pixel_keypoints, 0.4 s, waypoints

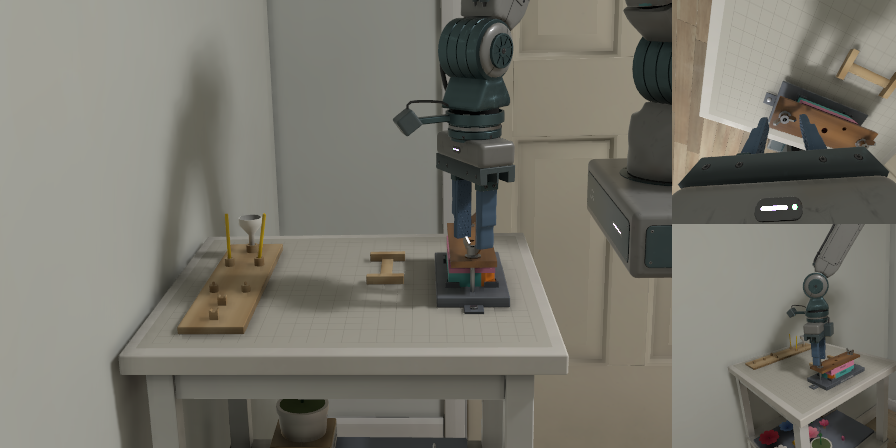R 168 11 1187, 2 96 26, -37 -23 90, 44. Base. Camera 1242, -4 -96 -26

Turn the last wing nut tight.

R622373501634526501610507501 B500500500
